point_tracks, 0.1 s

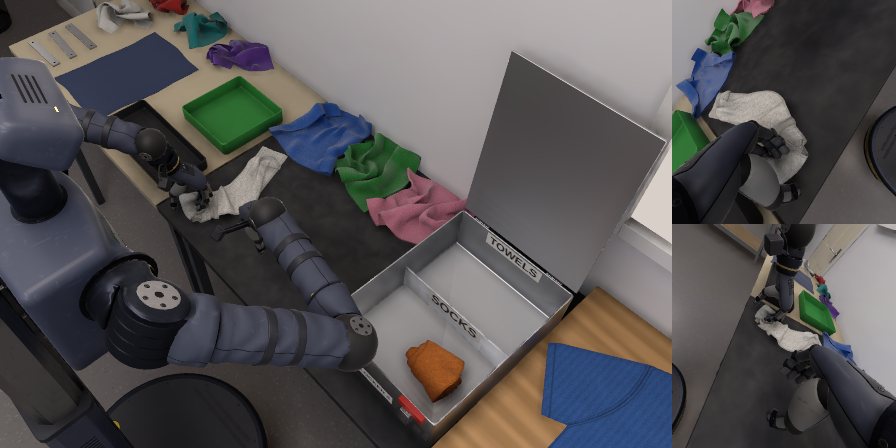R -182 32 1429, 2 61 79, -40 -72 57, 50, tips 15 14 124, 21 80 125, 4 79 125, -13 80 121, -28 82 109. L -375 -46 1601, -28 66 70, -91 5 -42, 44, tips 15 -15 125, 21 -73 125, 4 -75 125, -12 -75 121, -28 -78 110. Base. Camera 2062, -1 -61 -79
0: (247.6, 203.6, 1.334)
1: (259.5, 248.8, 1.409)
2: (249.3, 226.0, 1.448)
3: (0.015, 0.014, 0.124)
4: (0.021, 0.080, 0.125)
5: (0.004, 0.079, 0.125)
6: (-0.013, 0.080, 0.121)
7: (-0.028, 0.082, 0.109)
10: (192.9, 171.0, 1.517)
11: (174.3, 205.5, 1.588)
12: (199.6, 204.4, 1.614)
13: (0.015, -0.015, 0.125)
14: (0.021, -0.073, 0.125)
15: (0.004, -0.075, 0.125)
16: (-0.012, -0.075, 0.121)
17: (-0.028, -0.078, 0.110)
base: (0.000, 0.000, 0.000)

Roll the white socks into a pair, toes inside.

0: (247.8, 203.4, 1.334)
1: (259.7, 248.7, 1.409)
2: (249.5, 225.8, 1.449)
5: (0.004, 0.080, 0.125)
7: (-0.028, 0.081, 0.109)
10: (189.1, 173.9, 1.517)
11: (167.9, 208.8, 1.584)
12: (198.8, 207.0, 1.617)
13: (0.015, -0.014, 0.125)
14: (0.021, -0.088, 0.124)
15: (0.004, -0.087, 0.125)
16: (-0.012, -0.085, 0.120)
17: (-0.027, -0.082, 0.109)
